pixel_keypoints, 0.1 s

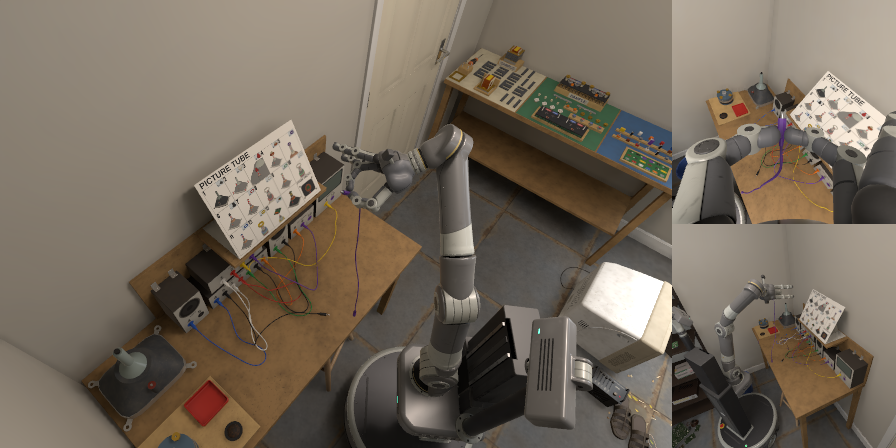R 33 -84 1028, -89 38 26, -25 -87 44, 4, tips 0 -17 158, 30 126 155, 0 10 161, -30 125 156. Camera 1460, 7 -59 -81

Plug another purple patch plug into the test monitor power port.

R554423500513455502510447498t500523484i500500500m500466472r500500500
